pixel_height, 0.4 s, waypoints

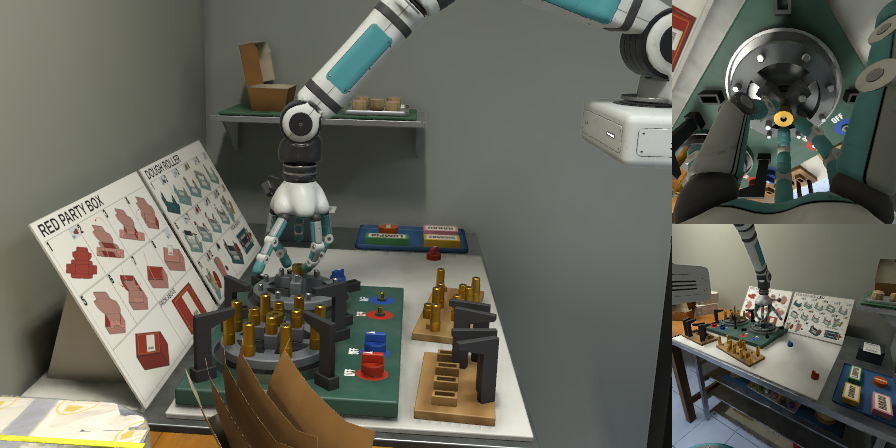R -58 406 1381, 0 100 0, 97 0 -26, 28, tips 0 -22 147, 113 -37 129, 13 18 146, -13 18 147, -113 -37 129. Base. Camera 525, 0 24 97, 100 -2 0

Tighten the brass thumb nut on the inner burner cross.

R298263114499490500478t500505499i499501501m497496499r504495499l500500500 B500500500
